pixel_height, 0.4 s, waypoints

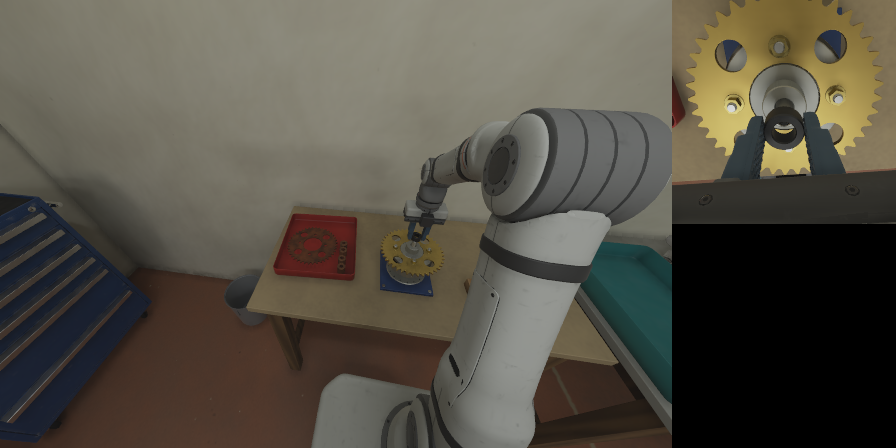R 257 505 505, 0 100 1, 99 0 -14, 31. Base. Head 10 42. Camera 703, 0 67 74, 100 0 0

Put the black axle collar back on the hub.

R414239179500500500469 E499500
